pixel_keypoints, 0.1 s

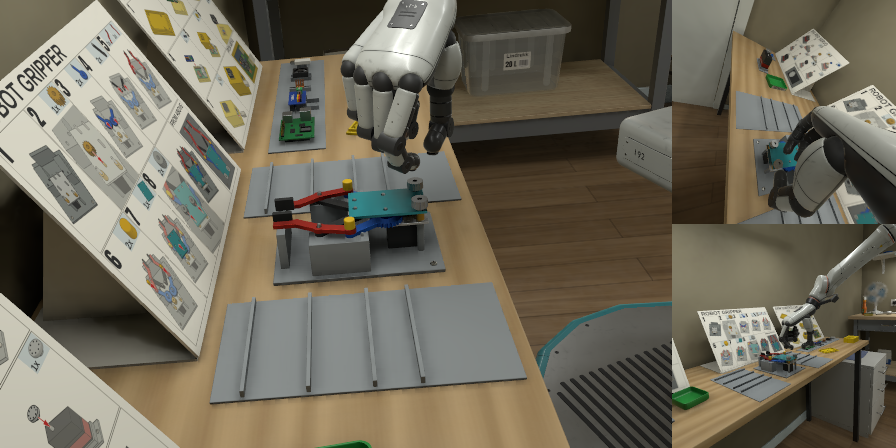R 96 -70 835, 7 88 47, -56 43 -71, 19, tips 23 36 155, 25 90 156, 9 62 104, -14 57 93, -30 56 83. Camera 1255, -9 -86 -50

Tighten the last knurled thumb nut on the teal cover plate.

R575265497584410495570427497t501503499i500499500m500500501r500500501l500500501
